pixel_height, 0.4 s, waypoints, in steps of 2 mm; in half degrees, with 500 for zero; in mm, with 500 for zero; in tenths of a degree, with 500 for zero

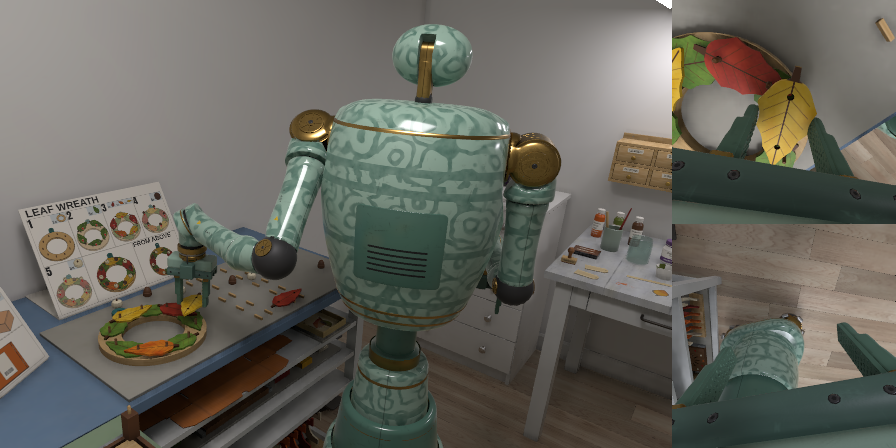R 467 741 1420, 0 100 0, 97 0 -26, 110. L -325 646 1190, -2 100 -1, 100 2 -9, 54. Base. Camera 1530, 2 33 94, 100 -6 0

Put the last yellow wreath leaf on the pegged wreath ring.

R475305394 L192317432500493500490 B500500500
